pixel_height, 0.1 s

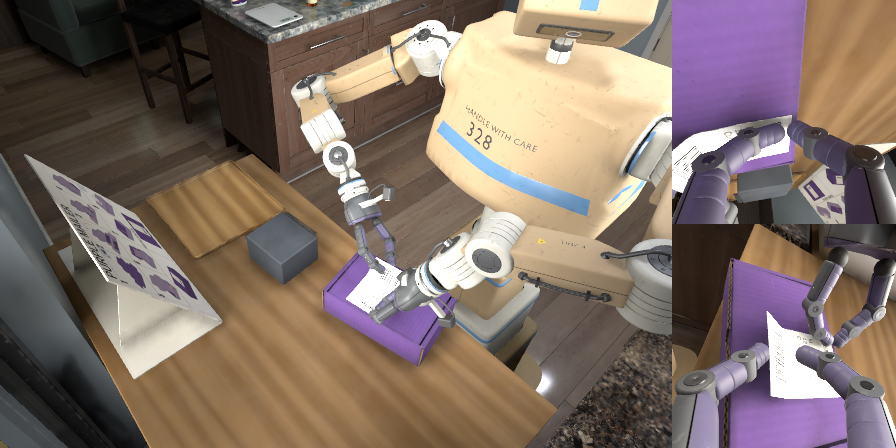R 102 724 609, 39 55 -74, -64 -41 -65, 21, tips 0 -20 147, 0 17 147. L 84 749 516, -50 84 19, -56 -15 -81, 1, tips 0 11 144, 0 -7 142. Base. Camera 830, 0 71 71, 100 -1 0

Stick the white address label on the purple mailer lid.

R366243130497499502501t500500500i500500500 L377312075499500499517t500505502i500488506 B500500500
